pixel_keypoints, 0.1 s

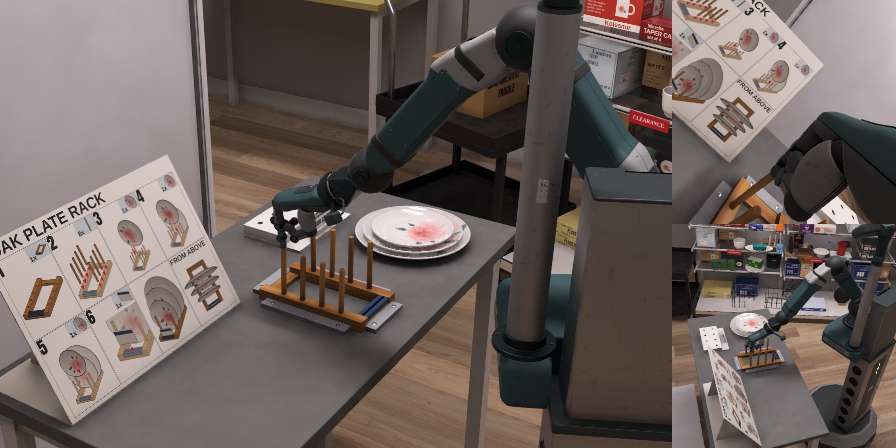R -92 33 1730, -23 80 55, -84 -45 30, 0, tips 21 45 81, 17 48 125, 6 44 74. Base. Camera 939, 0 -89 -45

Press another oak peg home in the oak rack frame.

R463460506454545505444538505t500500500i500501500m500500500 B500500500
